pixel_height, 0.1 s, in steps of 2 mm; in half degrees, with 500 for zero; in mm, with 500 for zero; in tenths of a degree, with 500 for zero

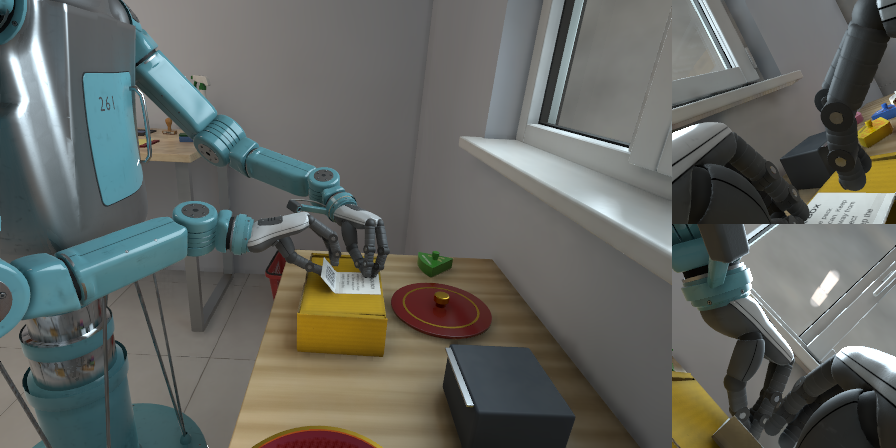R -3 307 627, 71 71 3, 70 -70 14, 15, tips 16 29 124, 21 59 125, 4 59 125. L 71 326 640, 15 80 -58, -65 53 55, 0, tips 14 -41 122, 22 -50 125, 4 -48 125. Base. Camera 1134, 2 35 94, 100 -4 0

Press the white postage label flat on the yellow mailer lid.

R324260414500500500506t498497500i500502500m500503500 L367271401501500501500t499499499i500502499m500501500 B500500500
